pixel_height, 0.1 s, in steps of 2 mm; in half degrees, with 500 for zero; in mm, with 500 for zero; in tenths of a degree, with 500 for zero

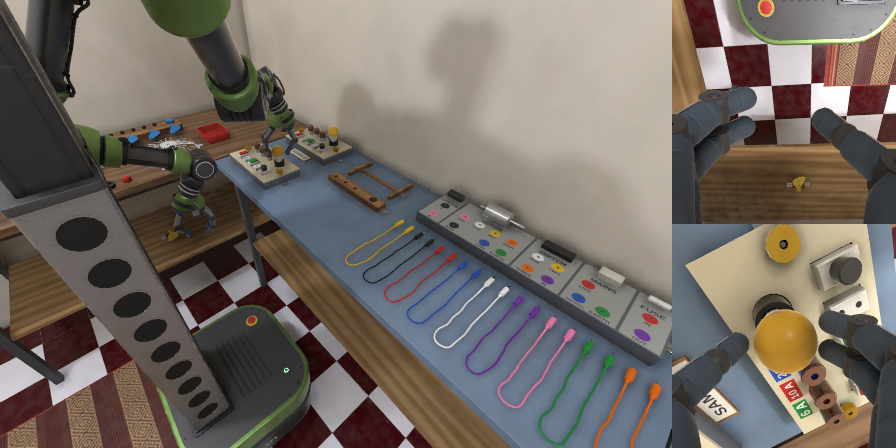R -209 523 1016, -20 98 -8, -91 -22 -34, 50, tips 0 -34 145, 12 33 147, -12 33 147. L -451 674 752, 0 100 0, -84 0 -54, 40, tips 0 29 145, 12 -28 147, -12 -28 146. Base. Camera 1413, 0 65 76, 100 0 0

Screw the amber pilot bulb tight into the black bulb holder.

R277150444500498500501t500500501i500501500m500500500 L198229369500500500501t500500500i500500500m500500500 B500500500
